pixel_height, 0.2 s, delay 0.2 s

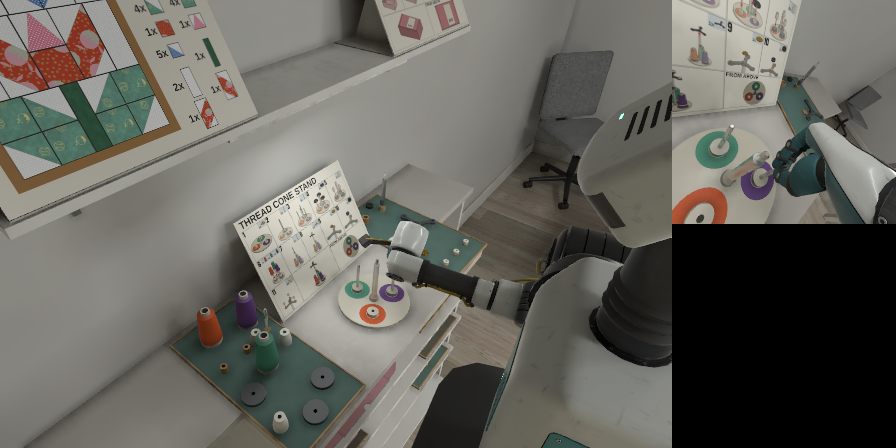R 166 838 894, 0 100 0, 5 0 100, 0, tips 16 38 124, 24 50 125, 6 54 125, -10 41 61, -21 40 55. Base. Camera 941, 1 61 80, 100 -1 0

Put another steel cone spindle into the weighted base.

R393270100500500500506t500495500i500505500m500504500r500499501l500500500 B500500500
